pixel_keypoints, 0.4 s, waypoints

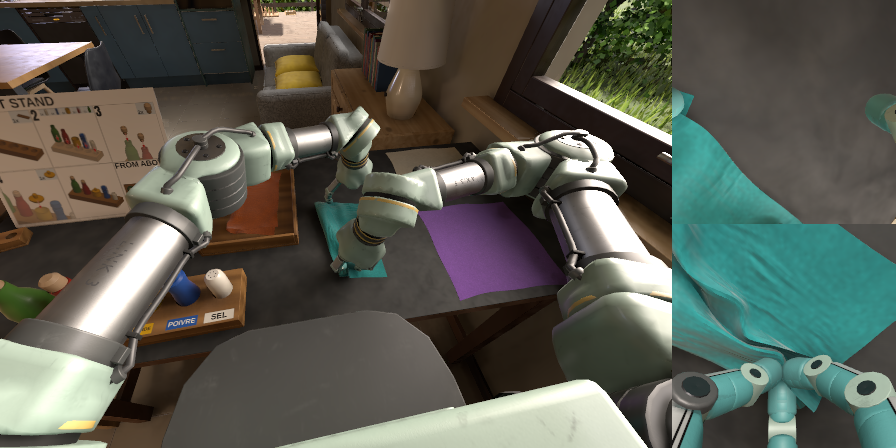R 25 86 538, -21 50 84, 12 87 -48, 2, tips 0 -10 147, 8 3 146, -8 3 146. L 50 -95 697, 5 35 94, 13 -93 34, 123, tips 0 63 147, 64 -37 145, -60 -38 145. Base. Head -10 48. Camera 485, 0 -67 -75

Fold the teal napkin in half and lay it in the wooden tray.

R529521501511552498513562504t500501500i496500498m504499498 L518414505519422499516478511t500500500i489505502m506508502 B500500500 E500500
